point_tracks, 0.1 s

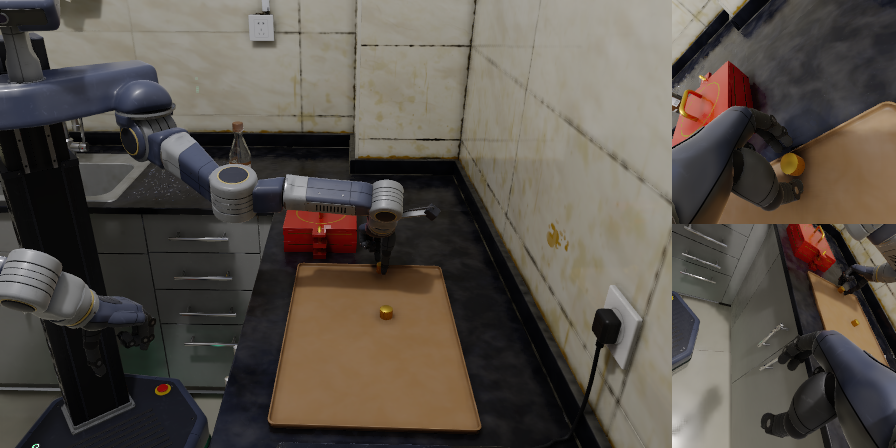R -352 213 897, -1 89 45, 54 -38 75, 63, tips 15 8 124, 24 85 125, 7 85 125, -10 40 66, -21 39 60. L 109 89 1283, 0 89 45, 5 45 -89, 41, tips 15 -19 124, 24 -75 126, 7 -75 125, -10 -40 66, -21 -39 60. Base. Camera 684, 0 -89 -45
0: (106.8, 291.6, 0.843)
1: (98.2, 367.3, 0.866)
2: (140.6, 339.3, 0.928)
3: (0.015, 0.008, 0.124)
4: (0.024, 0.085, 0.125)
5: (0.007, 0.085, 0.125)
6: (-0.010, 0.040, 0.066)
7: (-0.021, 0.039, 0.060)
10: (383.9, 214.9, 1.229)
11: (383.2, 267.9, 1.256)
12: (380.0, 254.6, 1.311)
13: (0.015, -0.019, 0.124)
14: (0.024, -0.075, 0.126)
15: (0.007, -0.075, 0.125)
16: (-0.010, -0.040, 0.066)
17: (-0.021, -0.039, 0.060)
base: (0.000, 0.000, 0.000)

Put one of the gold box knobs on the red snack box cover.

0: (106.6, 291.6, 0.843)
1: (98.0, 367.3, 0.866)
2: (140.4, 339.3, 0.928)
10: (383.8, 217.3, 1.232)
11: (383.2, 270.1, 1.258)
12: (380.0, 256.7, 1.313)
14: (0.024, -0.076, 0.125)
15: (0.006, -0.074, 0.125)
16: (-0.010, -0.040, 0.065)
